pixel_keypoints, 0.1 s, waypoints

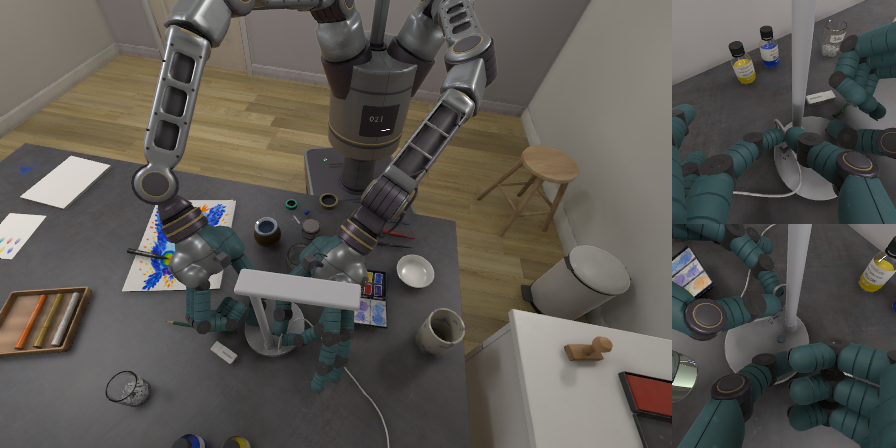R -196 212 727, 45 83 32, -66 55 -50, 0, tips 0 2 231, 37 18 174, 0 18 173, -37 18 173. L -105 231 680, -59 80 9, -69 -56 46, 0, tips 0 16 232, 37 -130 229, 0 -12 235, -37 -131 229. Camera 756, 6 -62 -78

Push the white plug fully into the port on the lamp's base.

R387577511418631512412640512t500495503i500500500m500500500r500500500 L483591504449653502455662503t500491497i500506502m500513495r500505503
